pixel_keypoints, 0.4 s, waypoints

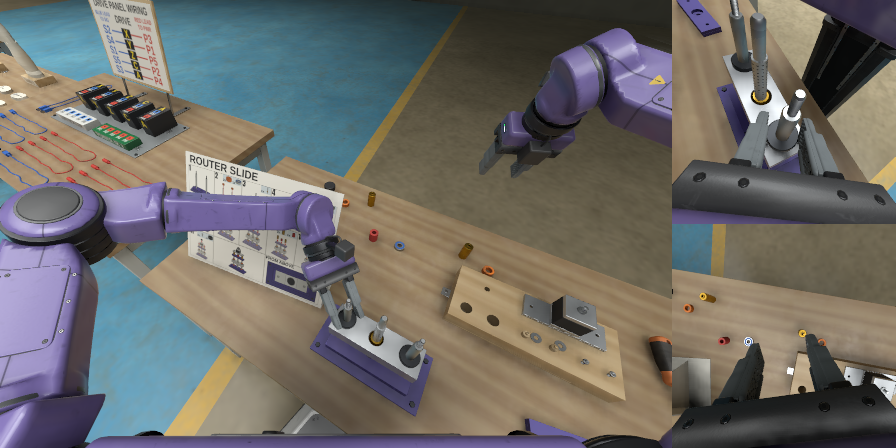R 331 -114 516, 6 35 94, 99 13 -11, 50. L 21 176 491, 34 94 4, -90 34 -28, 37. Base. Head 0 50. Camera 635, 0 -64 -77

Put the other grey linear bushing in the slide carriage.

R703352500 L489551509498646511521628507 B500500500
